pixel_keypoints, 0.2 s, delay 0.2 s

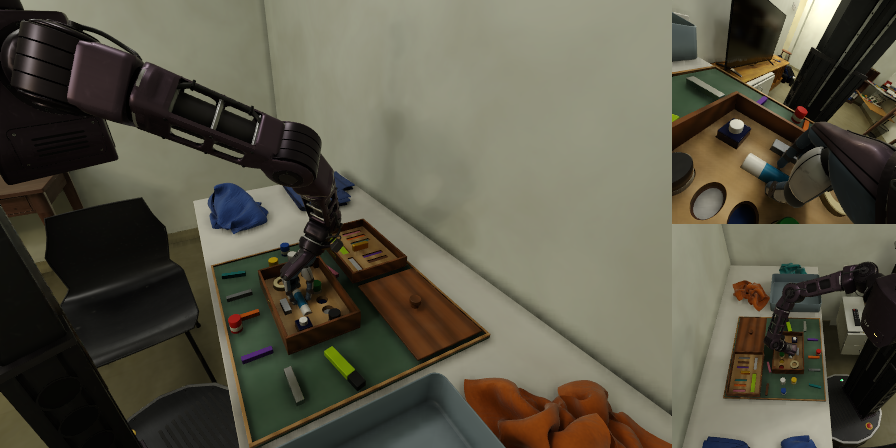R -87 178 781, 13 95 27, -92 22 -33, 13, tips 13 20 105, 13 53 106, 5 38 53, -9 36 47, -18 35 43. Base. Camera 573, -3 -87 -49

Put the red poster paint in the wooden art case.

R455538498471604499455611496t500500500i500506499m500499508r500499506l500498505 B500500500
